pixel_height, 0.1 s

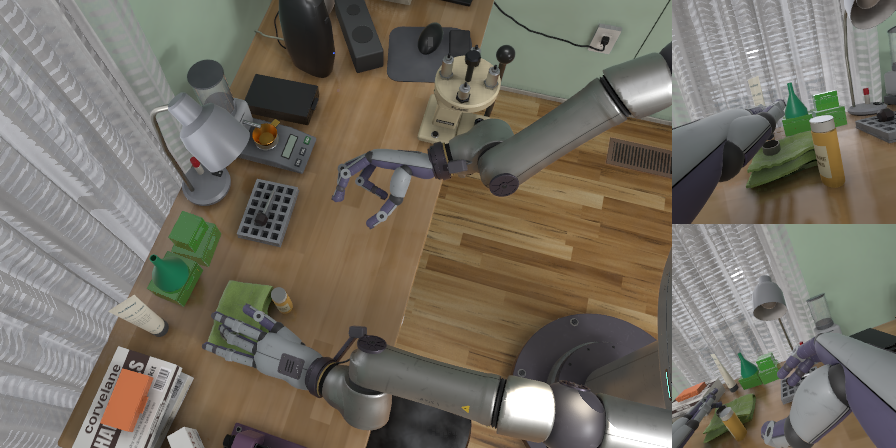R -30 879 422, -62 47 -63, -76 -15 64, 57, tips 16 15 137, 26 89 138, 5 88 138, -11 30 89. L -198 1007 235, -36 79 50, 88 46 -9, 17, tips 61 -114 82, 33 -159 105, 6 -136 136, -22 -160 106. Camera 1025, -7 91 41, 100 7 0

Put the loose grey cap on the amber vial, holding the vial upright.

R356206146500500500501t500500500i500500500m500500500r500500500 L269331010500499500499t500500500i500500500m500501500r500499499
